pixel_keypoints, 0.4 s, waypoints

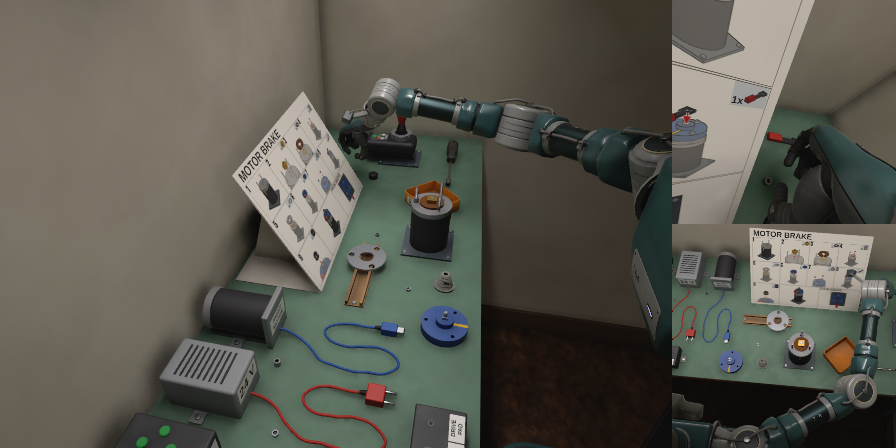R 49 -186 1289, 4 81 59, -61 -45 66, 11, tips 17 28 106, 18 66 108, 7 43 74, -10 40 66, -21 39 60. Base. Camera 682, -4 -80 -59

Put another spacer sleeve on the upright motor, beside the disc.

R515356526520418523511410527t500500500m500500500r500500499l500500500 B500500500
